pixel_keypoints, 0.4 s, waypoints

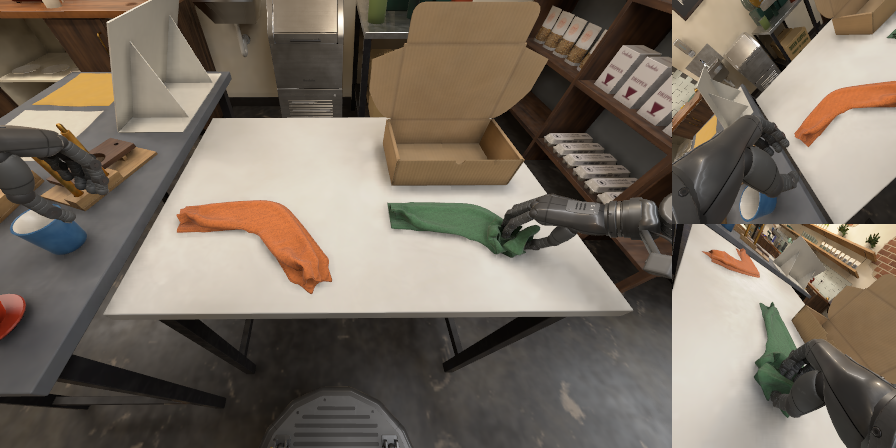R 375 30 532, -20 48 85, -76 -62 18, 23, tips 15 26 124, 21 64 126, 4 65 126, -12 65 122, -28 66 109. L -361 -35 362, 0 62 78, -21 77 -61, 39, tips 15 -20 124, 21 -74 125, 4 -73 126, -13 -74 122, -27 -76 109. Base. Head 0 43. Camera 424, 0 -63 -78

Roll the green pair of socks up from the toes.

R735476503680525509670512500t500507500i500490500m500491500r500492500l500492500 L158343499t500500500i500500500m500500499r500499500l500500500 B500500500
